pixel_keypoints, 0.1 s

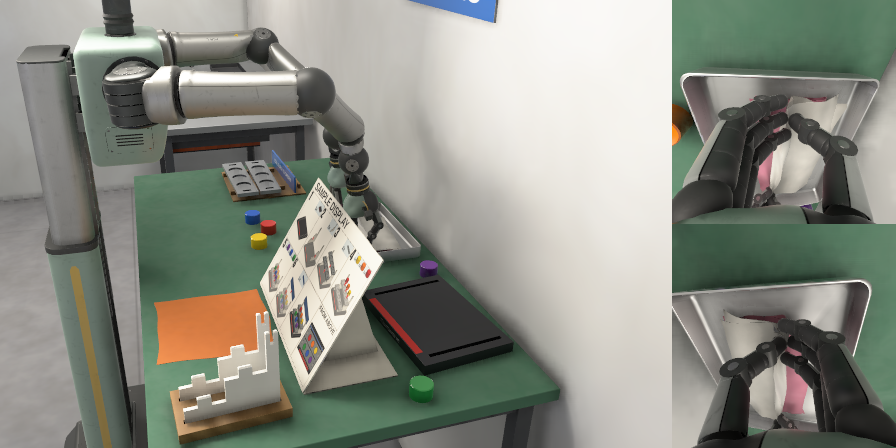R 81 44 1681, 16 87 46, -95 27 -18, 0, tips 0 -6 143, 23 2 145, 0 11 148, -23 1 146. L 39 -42 1854, 16 87 46, 94 -27 19, 0, tips 0 14 143, 23 -5 145, 0 -3 147, -23 4 145. Base. Camera 1617, 1 -90 -43

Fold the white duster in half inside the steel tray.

R523463500t500500499i500503500m500497498r500504500 L506422500t500500501i500497501m500500499r500495501 B500500500
